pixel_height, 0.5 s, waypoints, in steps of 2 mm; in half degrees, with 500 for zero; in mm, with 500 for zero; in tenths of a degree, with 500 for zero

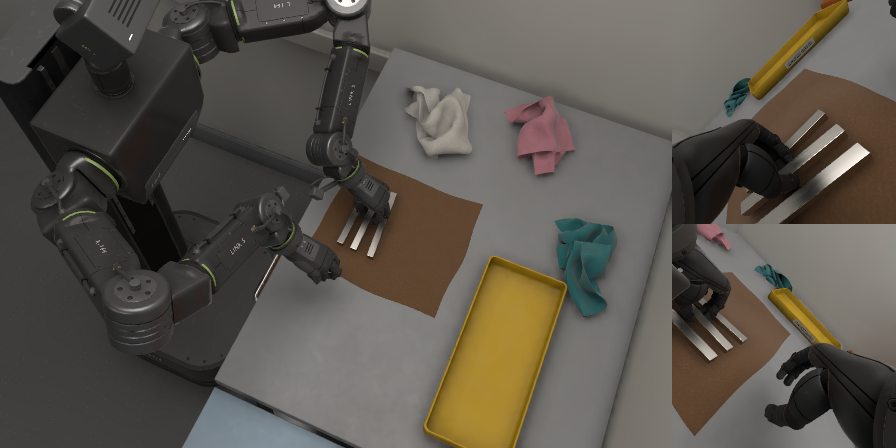R -43 1245 564, 0 100 0, 95 0 -33, 32, tips 13 17 104, 20 61 105, 5 62 105, -9 34 55, -18 33 50. L 62 1304 708, 1 100 -1, -91 1 42, 11, tips 12 -24 105, 19 -48 105, 4 -47 105, -8 -36 47, -18 -35 43. Base. Camera 2172, -1 88 47, 100 1 0

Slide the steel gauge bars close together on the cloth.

R317267464501502500501t499499500i500500500m500500500r500500500l499500499 L369217432500500501515t501506499i500491500m500488500r500501503l500501503 B500500500
